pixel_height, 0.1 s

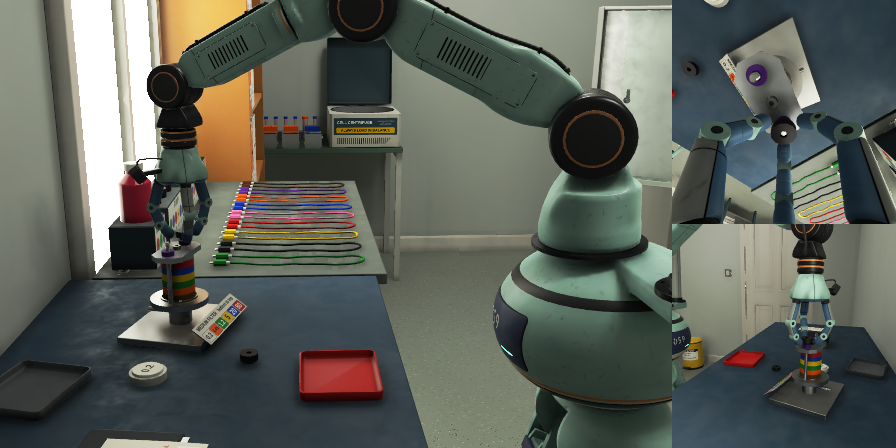R -266 346 1224, 0 100 1, -38 -1 92, 35, tips 0 -25 146, 22 12 146, -22 13 146. Base. Camera 516, 0 26 96, 100 0 0

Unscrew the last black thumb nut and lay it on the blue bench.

R183230170500555500499t500500500i500500500m500500500 B500500500
